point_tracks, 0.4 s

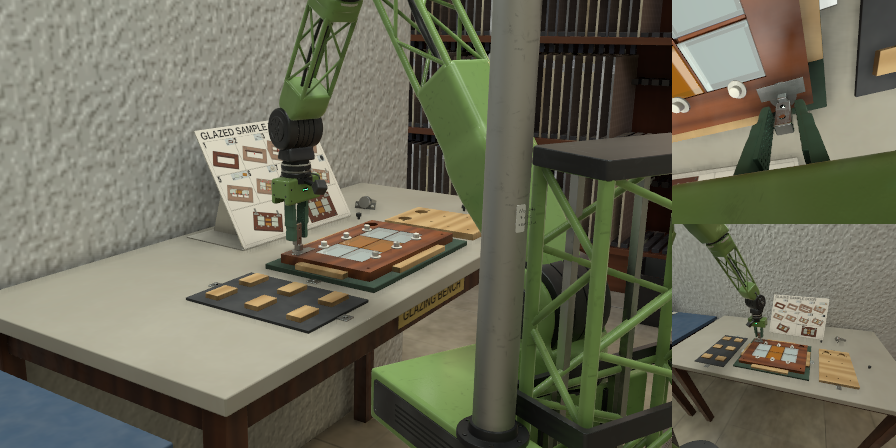R -84 33 1688, 0 97 25, -57 20 -80, 28. Base. Camera 497, 0 -97 -25
0: (295.3, 183.9, 1.659)
1: (302.7, 236.0, 1.707)
2: (289.2, 240.9, 1.669)
base: (0.000, 0.000, 0.000)

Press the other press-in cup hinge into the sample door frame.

0: (295.1, 152.6, 1.642)
1: (302.6, 206.2, 1.691)
2: (288.9, 210.4, 1.652)
